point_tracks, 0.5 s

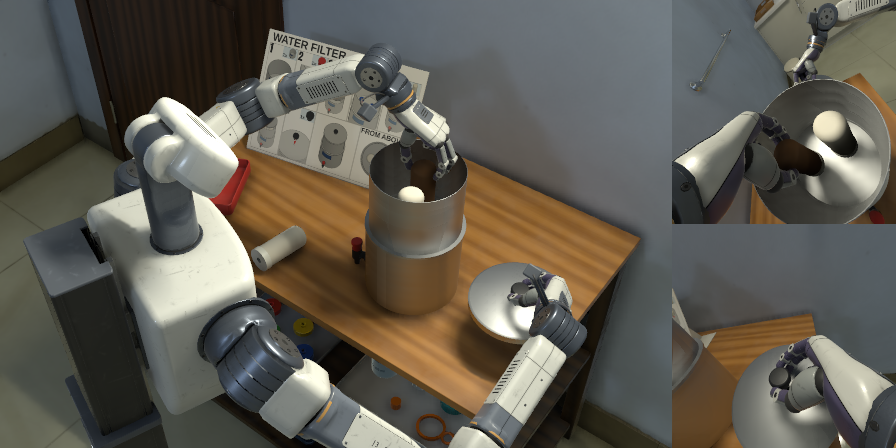R 353 129 1644, -46 6 89, 79 -44 43, 27, tips 15 26 124, 24 68 125, 6 67 125, -10 43 56, -22 41 51. L 171 -109 1683, 2 72 70, -91 -27 30, 43, tips 14 -18 124, 24 -76 125, 6 -76 125, -10 -40 61, -21 -40 55. Camera 1370, -2 -72 -69
0: (564.9, 292.2, 1.538)
1: (512.5, 297.0, 1.634)
2: (529.6, 285.5, 1.654)
3: (0.015, 0.026, 0.124)
4: (0.024, 0.068, 0.125)
5: (0.006, 0.067, 0.125)
6: (-0.010, 0.043, 0.056)
7: (-0.022, 0.041, 0.051)
10: (426.4, 117.5, 1.599)
11: (407.8, 163.0, 1.693)
12: (438.2, 171.2, 1.674)
13: (0.014, -0.018, 0.124)
14: (0.024, -0.076, 0.125)
15: (0.006, -0.076, 0.125)
16: (-0.010, -0.040, 0.061)
17: (-0.021, -0.040, 0.055)

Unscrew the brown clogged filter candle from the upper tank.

0: (565.0, 292.1, 1.537)
1: (515.3, 295.1, 1.637)
2: (527.0, 287.2, 1.651)
3: (0.020, 0.049, 0.117)
4: (0.022, 0.053, 0.120)
5: (0.006, 0.059, 0.123)
6: (-0.010, 0.042, 0.056)
7: (-0.022, 0.042, 0.050)
10: (426.4, 117.1, 1.599)
11: (411.2, 166.3, 1.684)
12: (435.8, 167.9, 1.679)
13: (0.016, -0.032, 0.122)
14: (0.023, -0.068, 0.124)
15: (0.006, -0.069, 0.124)
16: (-0.010, -0.041, 0.057)
17: (-0.021, -0.040, 0.052)
